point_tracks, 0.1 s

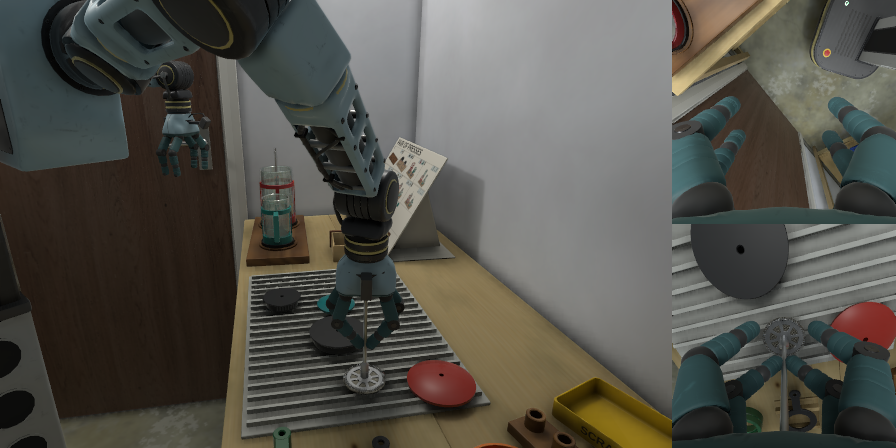R 43 163 634, 1 92 39, 100 1 -5, 43, tips 19 -29 131, 19 30 131, -19 8 129, -19 -8 128. L -384 -146 1085, 1 95 32, -44 29 -85, 80, tips 19 48 131, 19 -48 131, -19 -48 131, -19 48 131. Base. Camera 1201, -1 -95 -32
0: (365.0, 261.3, 0.587)
1: (342.8, 332.1, 0.636)
2: (385.0, 333.0, 0.632)
3: (0.019, -0.029, 0.131)
4: (0.019, 0.030, 0.131)
5: (-0.019, 0.008, 0.129)
6: (-0.019, -0.008, 0.128)
10: (178.9, 117.7, 1.047)
11: (169.7, 169.5, 1.043)
12: (198.6, 162.6, 1.128)
13: (0.019, 0.048, 0.131)
14: (0.019, -0.048, 0.131)
15: (-0.019, -0.048, 0.131)
16: (-0.019, 0.048, 0.131)
base: (0.000, 0.000, 0.000)

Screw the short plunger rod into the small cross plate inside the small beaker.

0: (367.7, 262.7, 0.586)
1: (350.8, 328.5, 0.647)
2: (389.0, 340.5, 0.617)
4: (0.019, 0.029, 0.131)
5: (-0.019, -0.005, 0.122)
6: (-0.019, 0.005, 0.121)
10: (179.0, 117.7, 1.047)
11: (169.6, 169.5, 1.043)
12: (198.7, 162.6, 1.128)
